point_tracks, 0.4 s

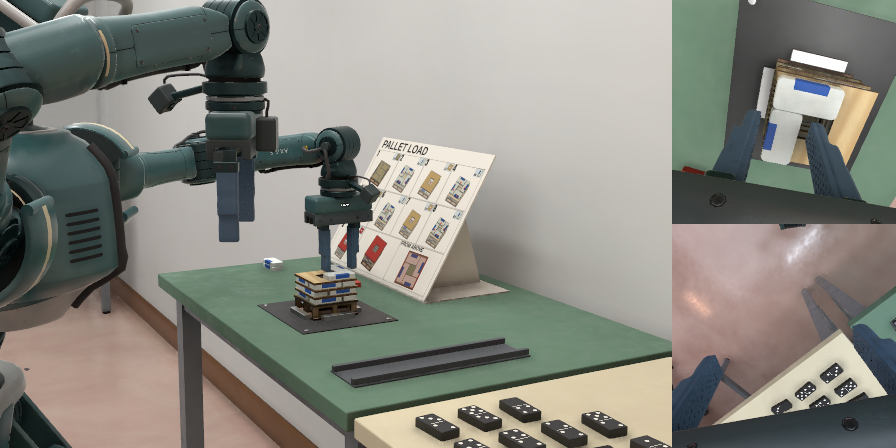R -108 -4 1040, 0 98 18, 5 -18 98, 110. L 5 68 1663, 1 98 18, -90 9 -43, 40. Base. Camera 456, 0 -98 -18
0: (234.4, 109.6, 1.019)
1: (227.4, 230.3, 0.977)
2: (244.9, 209.3, 1.104)
10: (337.5, 194.4, 1.641)
11: (322.6, 263.6, 1.650)
12: (353.0, 260.1, 1.676)
base: (0.000, 0.000, 0.000)

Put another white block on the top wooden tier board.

10: (328.2, 183.9, 1.680)
11: (313.8, 251.5, 1.689)
12: (343.6, 248.3, 1.715)
